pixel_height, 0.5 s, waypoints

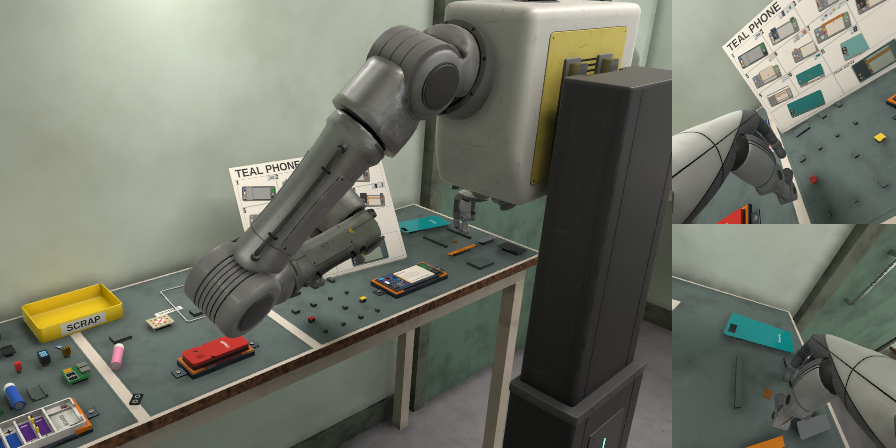R 352 662 1636, -9 100 -1, -9 0 100, 9, tips 17 32 122, 18 69 124, 7 47 80, -11 44 71. L -47 600 1187, 0 100 0, 63 0 -77, 7, tips 17 -34 122, 18 -68 123, 7 -47 80, -11 -43 72. Base. Camera 697, 1 37 93, 100 -2 0

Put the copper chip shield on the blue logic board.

R454239005500511500501t500499500i500500500m500500500r500500500 L307280097500500500501t500500500i500500500m500500500r500500500 B500500500
